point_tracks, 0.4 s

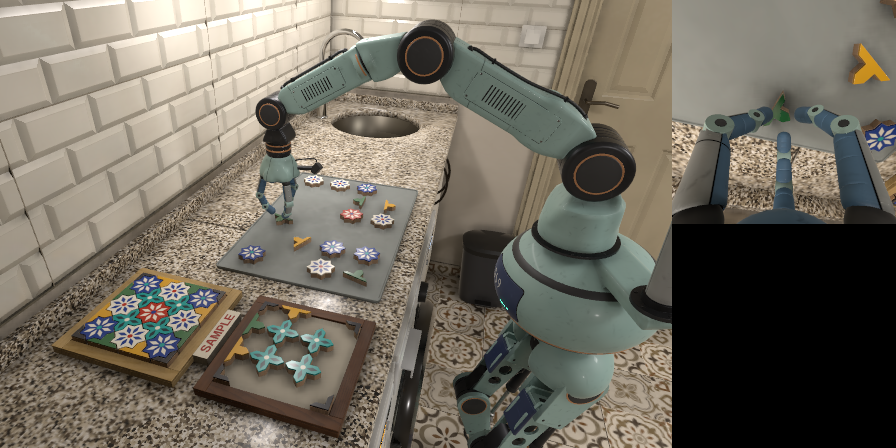R -137 -37 1129, -2 86 51, -53 43 -73, 29, tips 0 -23 146, 20 11 146, -19 11 146. Base. Camera 596, 3 -86 -51
0: (278.3, 163.8, 1.067)
1: (286.4, 204.3, 1.147)
2: (274.2, 212.2, 1.111)
3: (0.000, -0.023, 0.146)
4: (0.020, 0.011, 0.146)
5: (-0.019, 0.011, 0.146)
base: (0.000, 0.000, 0.000)

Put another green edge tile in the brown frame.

0: (278.1, 164.4, 1.077)
1: (286.2, 204.5, 1.156)
2: (274.0, 212.3, 1.120)
3: (0.000, -0.022, 0.146)
